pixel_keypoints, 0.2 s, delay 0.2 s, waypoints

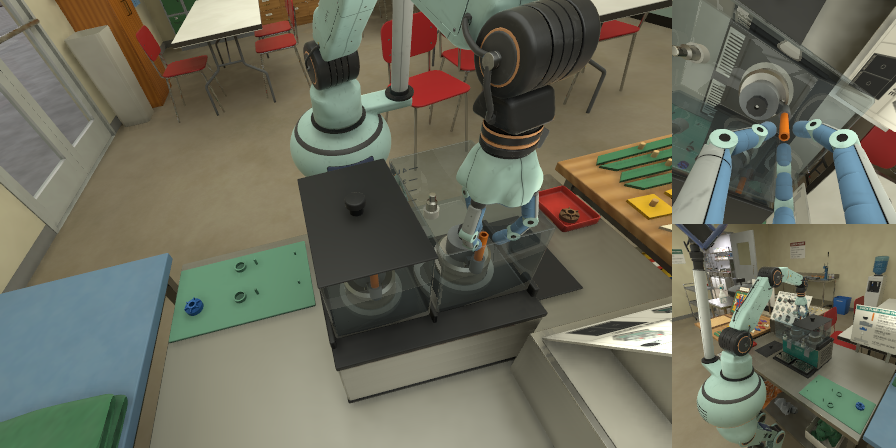R 214 14 475, 14 69 71, 21 68 -71, 23, tips 0 -19 147, 18 10 146, -16 9 147. Base. Camera 1418, -15 -70 -70

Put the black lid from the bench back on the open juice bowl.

R686336447653439465674473447t500496500i503502500m495502500 B500500500
